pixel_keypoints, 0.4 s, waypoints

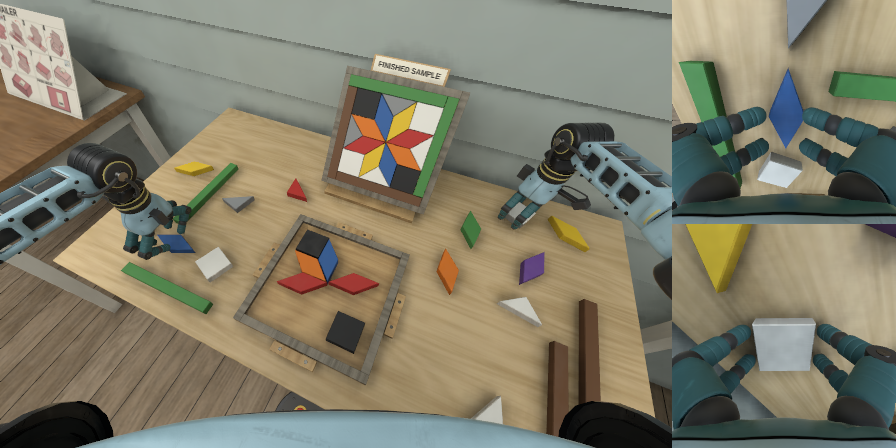R 455 -27 698, 0 57 82, -79 50 -35, 65, tips 19 -40 124, 19 41 125, -19 41 125, -19 -41 125. L -374 36 629, 0 57 82, 38 -76 53, 31, tips 19 24 109, 19 -23 109, -19 -23 109, -19 24 109. Base. Head 0 55. Camera 568, 0 -57 -82

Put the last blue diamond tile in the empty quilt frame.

R708433502685475495672492508t500508492i500491492m500492494r500509492 L304473500343508503326538497t500500501i500500500m500500500r500500500
